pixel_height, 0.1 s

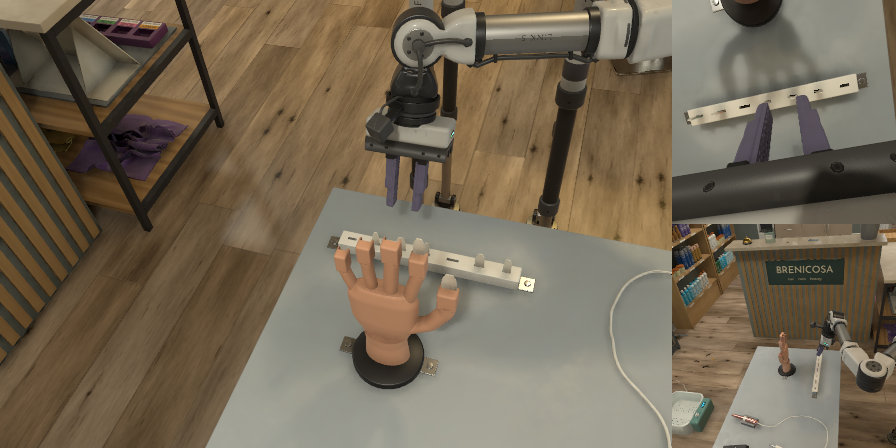R 26 649 600, -12 93 -34, -94 0 35, 26. Camera 780, -8 75 65, 99 11 0

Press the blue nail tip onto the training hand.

R401212094501501500500
